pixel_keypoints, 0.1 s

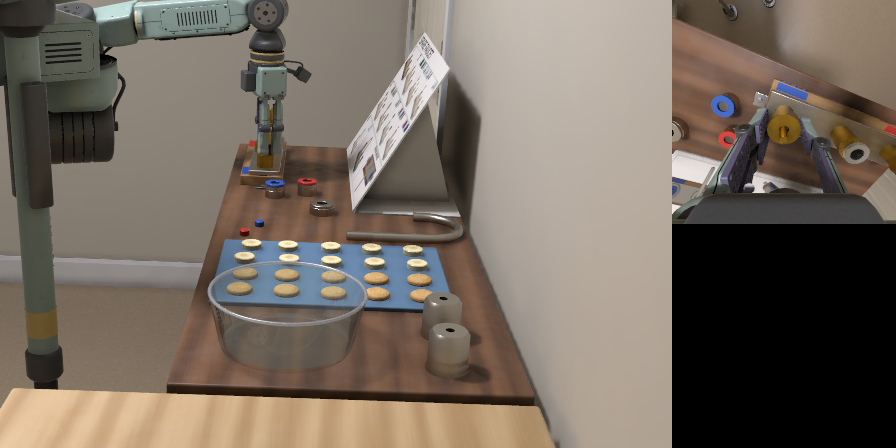R -134 -158 1891, -5 94 33, -37 -32 87, 39. Base. Camera 558, 5 -94 -33

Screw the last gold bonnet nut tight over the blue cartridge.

R430283500427381502431371499
